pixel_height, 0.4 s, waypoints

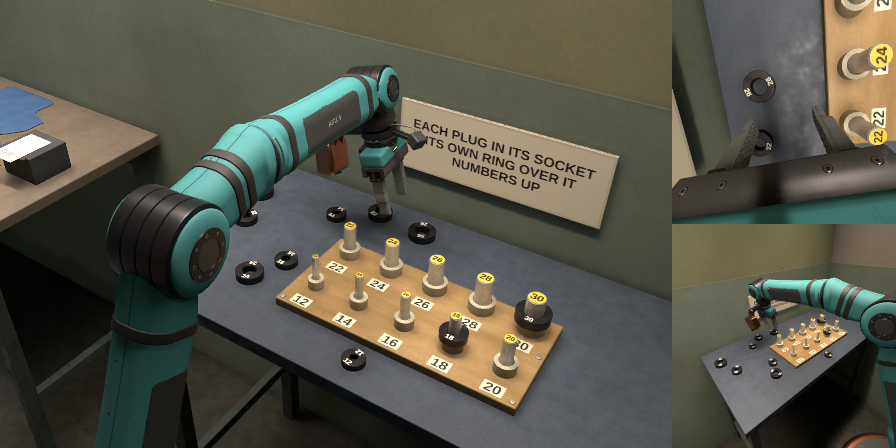R 112 750 1144, 22 97 -12, -46 0 -89, 68. Camera 830, 0 58 82, 100 0 0

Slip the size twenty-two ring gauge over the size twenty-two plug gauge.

R378196028498481493500
